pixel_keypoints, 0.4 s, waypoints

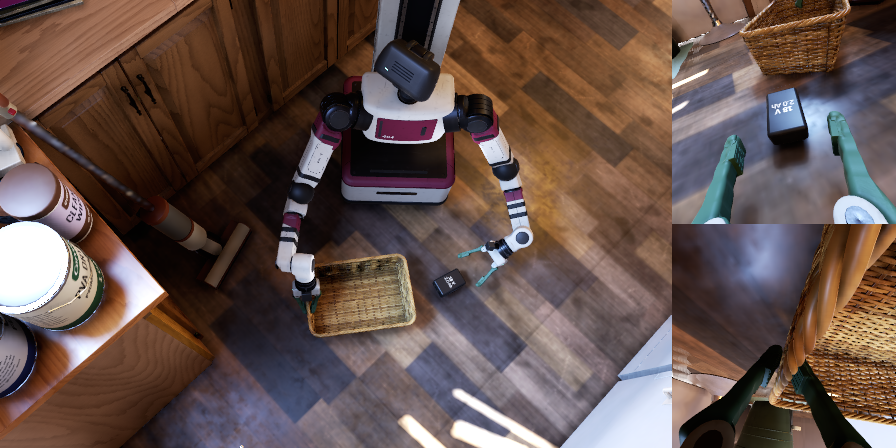R -92 283 2107, 4 74 67, 100 -9 3, 7. L 464 158 2175, -77 55 33, -48 -83 28, 100. Camera 2190, 1 -32 -95

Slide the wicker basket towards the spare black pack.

R484595498486632498491630498 L662539500623545500642589500
